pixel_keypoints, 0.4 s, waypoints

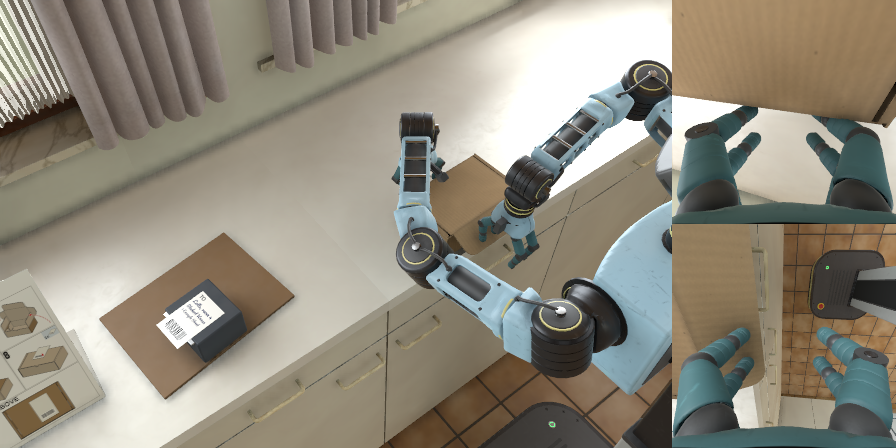R 363 48 1320, 0 60 80, 60 64 -48, 69, tips 19 -43 131, 19 42 131, -19 42 131, -19 -43 131. L 199 -108 1467, 14 42 90, -77 62 -17, 54, tips 19 35 131, 19 -35 131, -19 -35 131, -19 34 131. Base. Camera 1119, -5 -65 -76

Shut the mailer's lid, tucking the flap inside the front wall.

R674485514647514514678557512t500500501i500500500m500500500r500501500 L580394501568448500593417501t500500500i500500500m500500500r500500500 B500500500
